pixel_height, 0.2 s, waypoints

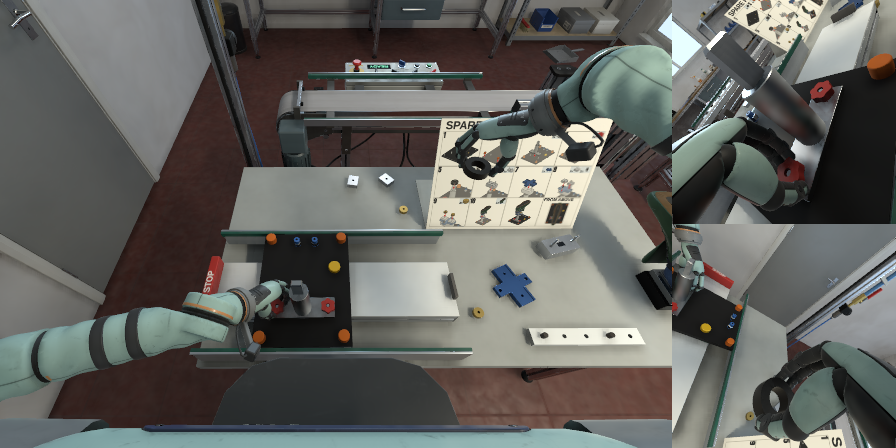R 251 377 384, 0 100 0, -87 0 50, 38, tips 13 13 104, 18 63 105, 3 64 105. L -126 630 217, 6 100 1, -54 4 -84, 24, tips 14 -22 104, 19 -58 105, 5 -59 105. Base. Head 0 54. Camera 718, 0 82 57, 100 0 0

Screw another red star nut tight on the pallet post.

R477165342500500500485t501517497i499490498m501494498 L276305089502539499485t499493498i500504499m500503500 B500500500
